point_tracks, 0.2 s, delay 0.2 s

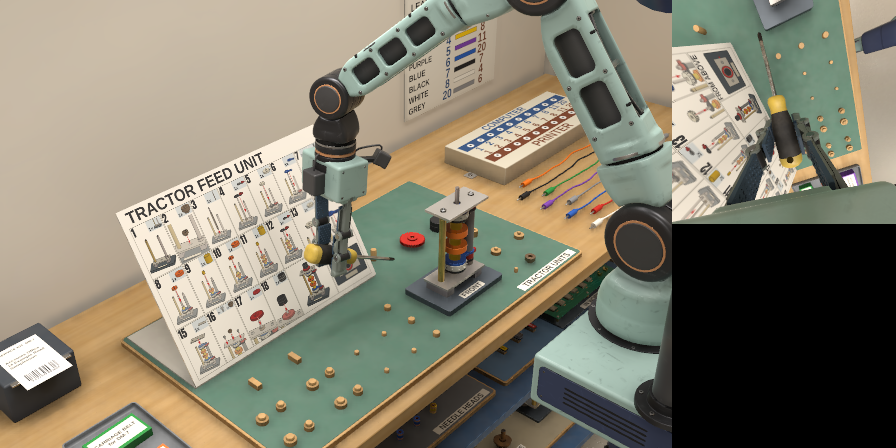R -8 56 1445, -4 90 44, 62 37 -69, 30. Base. Camera 1748, -4 -86 -52
0: (332.7, 190.2, 1.392)
1: (320.7, 251.2, 1.462)
2: (339.4, 263.3, 1.428)
base: (0.000, 0.000, 0.000)

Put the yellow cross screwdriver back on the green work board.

0: (309.3, 250.6, 1.415)
1: (318.0, 302.3, 1.494)
2: (326.3, 307.0, 1.482)
